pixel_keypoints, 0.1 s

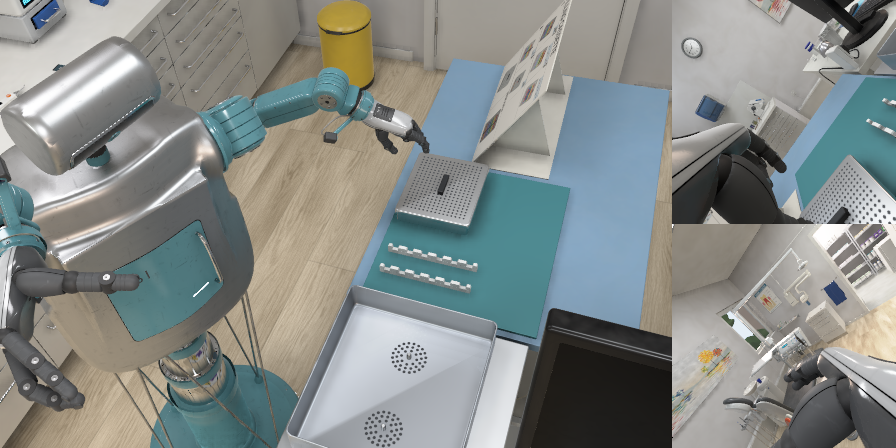R -222 104 640, 95 24 -18, -30 80 -52, 96, tips 15 -12 123, 21 106 124, 4 106 125. L 159 -163 1486, 43 49 76, -86 -3 51, 40, tips 15 -9 124, 15 -84 125, 6 -43 74. Base. Camera 1233, -9 -66 -75

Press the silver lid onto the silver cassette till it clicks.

done
